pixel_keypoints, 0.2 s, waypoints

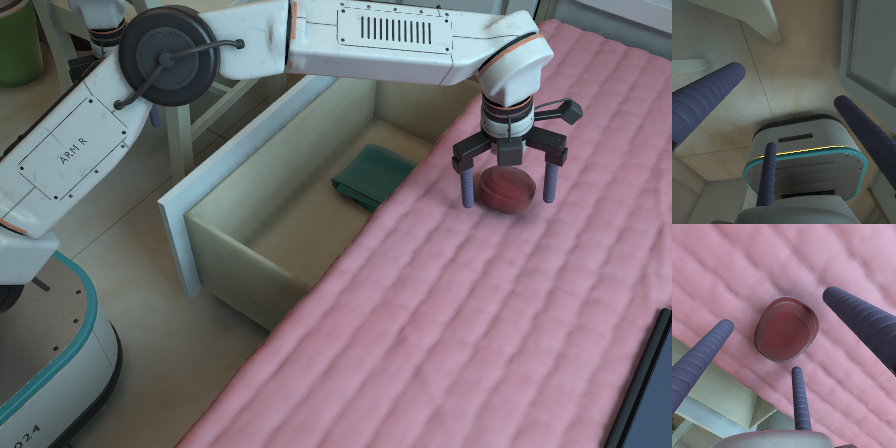R 256 -64 948, 21 57 79, 81 36 -47, 116. L -391 -222 1201, -3 64 77, 82 45 -34, 116. Camera 1179, 2 -64 -77

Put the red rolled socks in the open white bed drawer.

R667365518626423516709468517 L280246500321346500270305500
